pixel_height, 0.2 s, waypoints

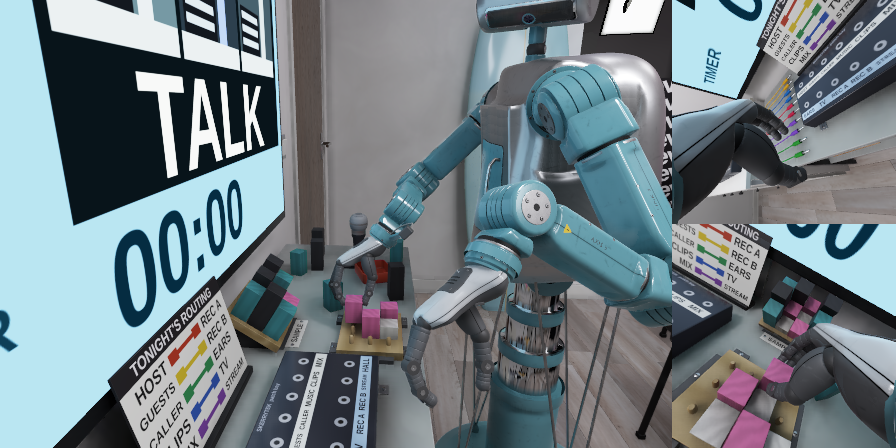R 33 405 848, -3 95 -30, -100 0 10, 30, tips 15 24 124, 21 68 125, 3 69 125. L 133 317 432, 10 94 -33, 96 0 28, 58, tips 15 -10 124, 21 -83 125, 4 -84 125. Base. Camera 482, 0 27 96, 100 1 0

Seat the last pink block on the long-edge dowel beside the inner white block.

R353301069500498500485t502529490i499481494m501489497 L453384165t500500500i500500500
